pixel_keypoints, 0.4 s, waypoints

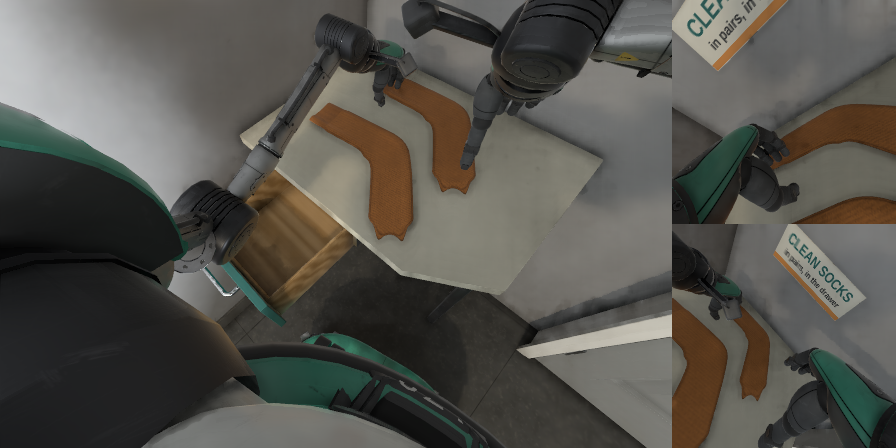R 200 -129 404, 7 48 87, 50 -78 39, 96, tips 15 -12 123, 21 106 124, 4 106 125, -13 107 122, -28 104 102. L 113 -286 633, 17 34 92, -56 80 -19, 40, tips 15 -19 124, 21 -74 126, 4 -74 125, -12 -75 121, -27 -77 109. Base. Camera 1262, -7 -48 -88

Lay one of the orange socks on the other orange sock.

R665268625623420598638343591t500507501i500490501m500492500r500492500l500494504 L552201510544296506556272508t500499500i500500500m500501500r500500500l500501500
